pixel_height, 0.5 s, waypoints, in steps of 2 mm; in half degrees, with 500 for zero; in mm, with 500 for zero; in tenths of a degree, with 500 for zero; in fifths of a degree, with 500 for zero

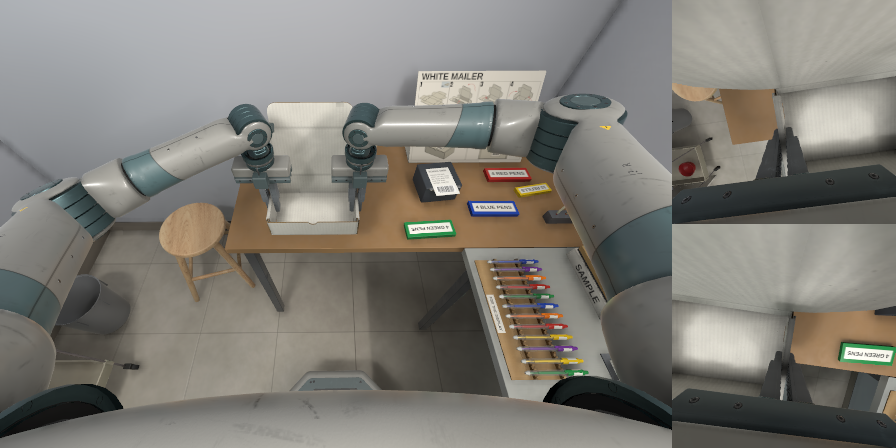R 53 621 476, 0 100 0, 100 0 1, 9. L -172 621 475, 0 100 1, 100 0 1, 9. Base. Head -1 56. Camera 1536, 0 83 56, 100 0 0

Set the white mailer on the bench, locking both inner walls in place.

R355205458500500500498 L273205458500498499498 B546470500
